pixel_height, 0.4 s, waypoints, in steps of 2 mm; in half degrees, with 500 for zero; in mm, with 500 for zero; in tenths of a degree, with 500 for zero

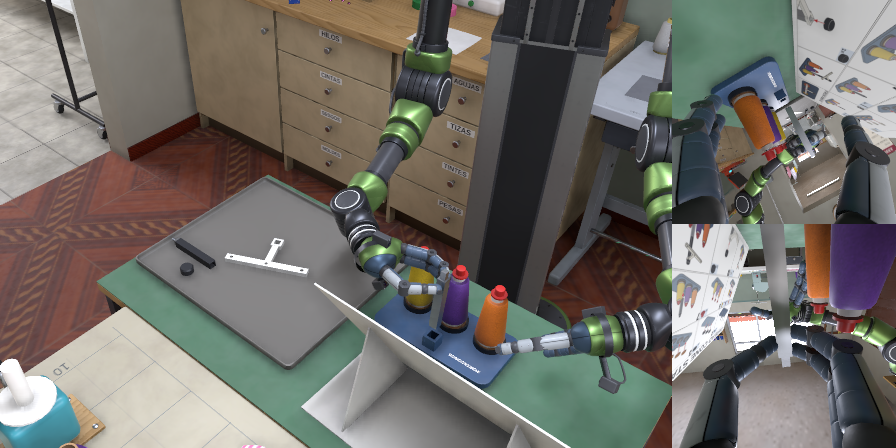R 172 801 819, 81 3 -58, 58 4 81, 9, tips 0 -14 144, 12 13 146, -12 13 146. L 310 842 715, -71 62 34, -69 -53 -49, 126, tips 0 75 145, 12 -74 147, -12 -74 147. Base. Camera 1787, 0 63 77, 100 0 0

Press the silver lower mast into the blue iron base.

R434290485502504496491t500527485i500477489m500477488 L528346473 B500500500
